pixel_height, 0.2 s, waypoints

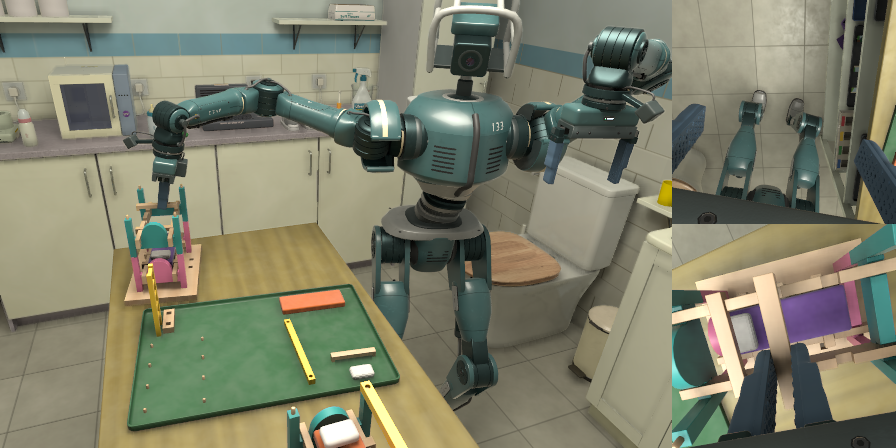R -397 485 1042, -20 98 -4, -19 0 98, 12. L 438 285 778, 0 100 0, -99 0 -11, 110. Base. Camera 691, 2 45 89, 100 -4 0

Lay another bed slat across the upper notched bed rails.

R162205197500500500496 L581175406 B500500500
